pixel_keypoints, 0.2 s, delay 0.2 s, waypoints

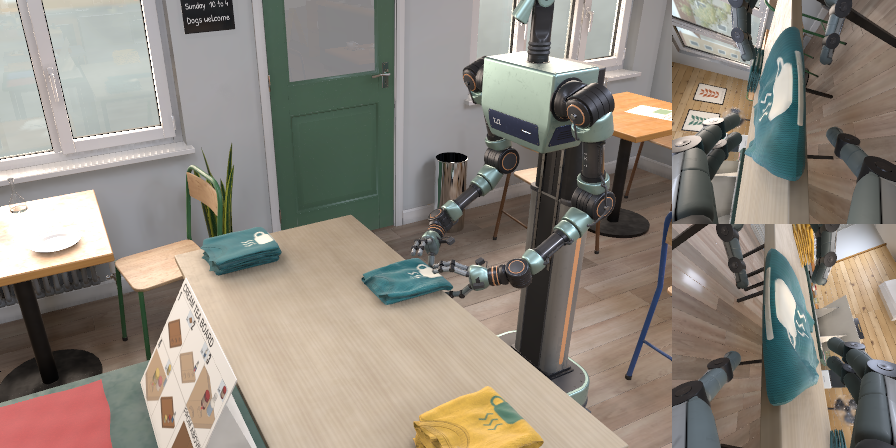R 283 136 2056, -38 63 -68, -34 -78 -53, 96, tips 0 -57 145, 12 55 147, -12 56 147. L 334 181 1955, -91 14 38, 34 77 53, 95, tips 0 56 146, 12 -55 147, -12 -55 147. Base. Camera 1035, -4 -90 -43

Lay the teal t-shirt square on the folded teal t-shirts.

R590526496585582498574540495t500500500i500500500m500500500 L637581497605609498595565496t500500500i500501500m500500500 B501500500
